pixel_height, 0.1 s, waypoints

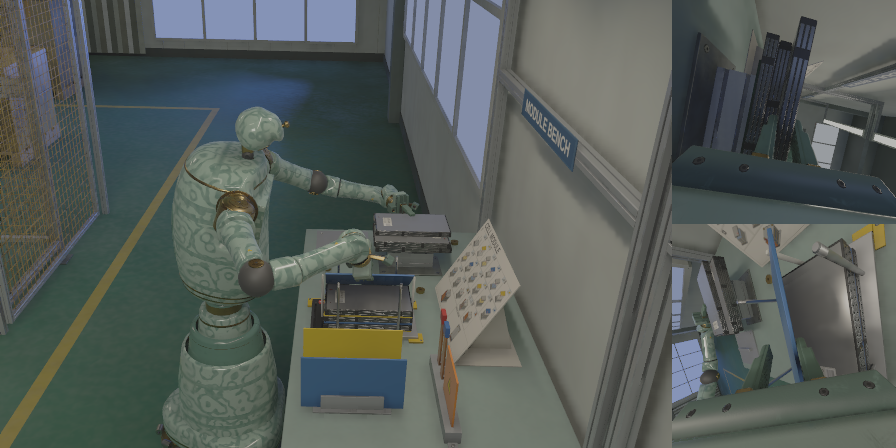R 119 964 1722, 27 72 64, -1 67 -74, 34. L 295 1011 2205, 34 0 -94, 0 -100 0, 20. Base. Camera 1155, 1 43 90, 100 -2 0

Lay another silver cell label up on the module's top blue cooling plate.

R368287144488500500499 L408209178500500501481 B500500500
